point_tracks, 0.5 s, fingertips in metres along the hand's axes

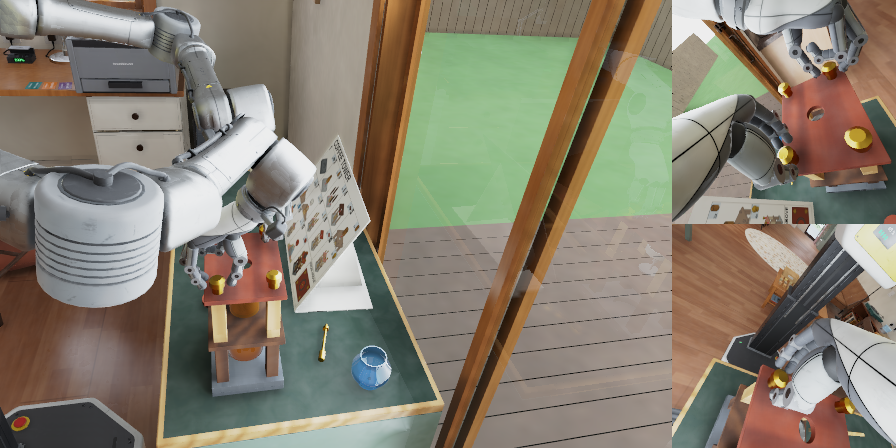R -201 93 854, -8 81 58, -100 -6 -6, 31, tips 15 27 134, 26 74 136, 7 75 135, -11 44 71. L -138 7 988, -10 81 58, -51 -54 67, 31, tips 15 -27 134, 26 -75 135, 7 -75 136, -11 -44 71. Base. Camera 866, 9 -82 -57
0: (211.8, 219.9, 0.784)
1: (231.2, 278.5, 0.855)
2: (200.7, 277.0, 0.852)
3 thumb: (0.015, 0.027, 0.134)
4 index: (0.026, 0.074, 0.136)
5 middle: (0.007, 0.075, 0.135)
6 ring: (-0.011, 0.044, 0.071)
10: (265.5, 173.4, 0.919)
11: (258.9, 219.8, 1.005)
12: (269.8, 233.9, 0.971)
13 thumb: (0.015, -0.027, 0.134)
14 index: (0.026, -0.075, 0.135)
15 middle: (0.007, -0.075, 0.136)
16 ring: (-0.011, -0.044, 0.071)
base: (0.000, 0.000, 0.000)

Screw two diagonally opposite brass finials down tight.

0: (212.3, 219.7, 0.785)
1: (231.6, 276.8, 0.860)
2: (200.6, 279.2, 0.848)
5 middle: (0.007, 0.074, 0.135)
10: (265.2, 173.0, 0.919)
11: (257.0, 220.6, 1.002)
12: (272.5, 233.1, 0.972)
14 index: (0.025, -0.075, 0.135)
